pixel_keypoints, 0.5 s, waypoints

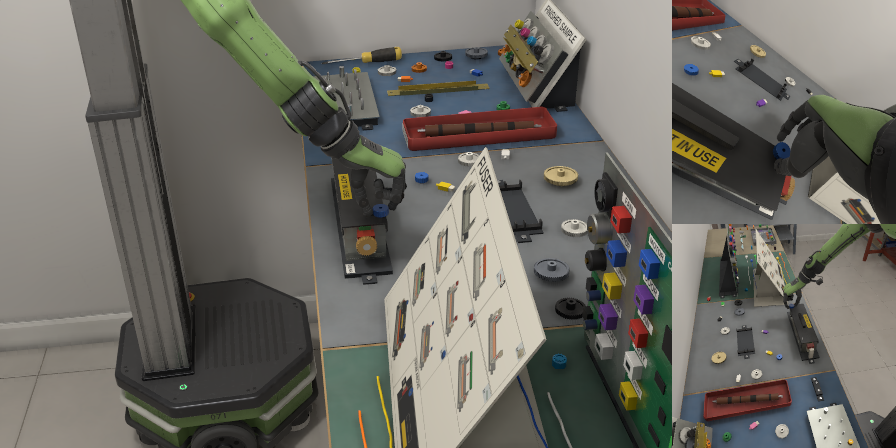R 74 -30 1439, 6 84 54, 100 -9 3, 15, tips 10 25 124, 22 66 125, 7 44 69, -10 41 62. Base. Camera 843, -6 -84 -53

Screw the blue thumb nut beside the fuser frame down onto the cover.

R541375500537472500550471500t503519499i501479496m500500499r500500500 B500500500
